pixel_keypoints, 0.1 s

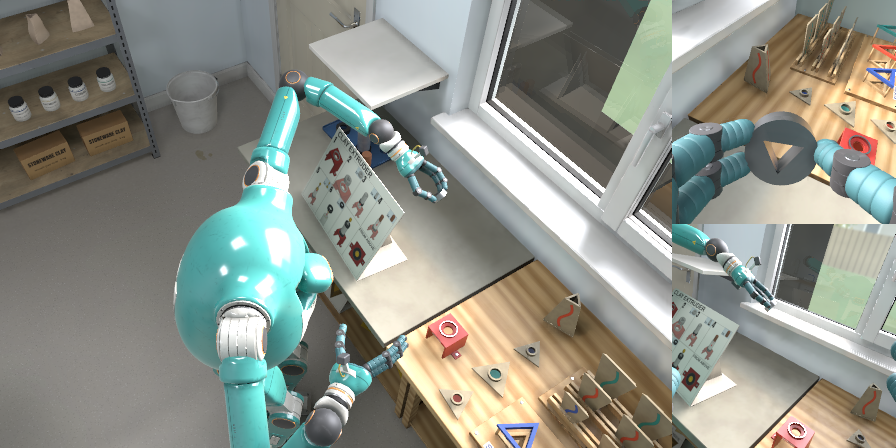R 79 250 1368, 44 -65 62, 87 13 -48, 126, tips 0 -75 146, 12 74 147, -12 74 147. L 287 -90 1768, 68 73 6, -58 58 -57, 36, tips 0 26 145, 12 -26 146, -12 -27 146. Base. Camera 1665, 1 -63 -78

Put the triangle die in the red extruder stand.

R511732500 L562416507588465500595454494t500480494i500516495m500518495 B500500500
